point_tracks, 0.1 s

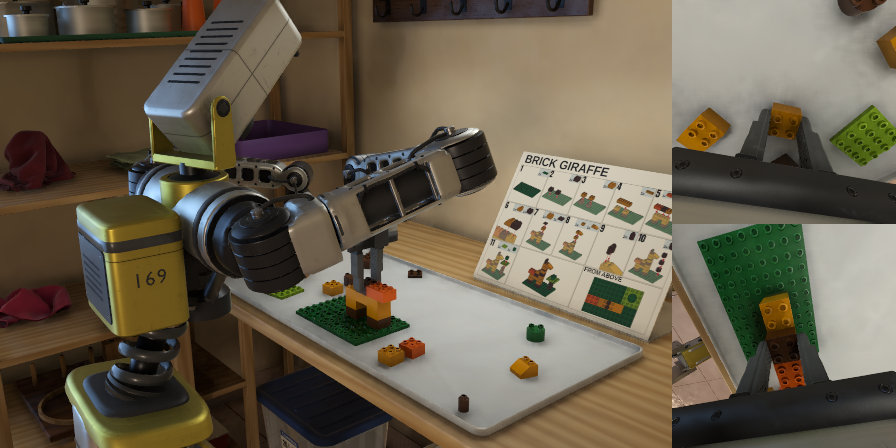R 58 107 1316, 3 96 27, 80 -18 57, 30. L -77 97 1599, 3 96 27, -29 27 -92, 30. Base. Camera 549, -3 -96 -27
0: (365.2, 218.4, 1.284)
1: (355.7, 283.8, 1.302)
2: (376.8, 277.6, 1.331)
10: (298.6, 214.7, 1.566)
11: (297.1, 269.7, 1.576)
12: (304.7, 262.4, 1.622)
base: (0.000, 0.000, 0.000)

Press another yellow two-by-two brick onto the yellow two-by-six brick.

0: (365.1, 218.9, 1.284)
1: (353.1, 285.1, 1.299)
2: (379.2, 277.4, 1.334)
10: (298.7, 215.1, 1.567)
11: (299.5, 267.9, 1.591)
12: (302.5, 265.0, 1.609)
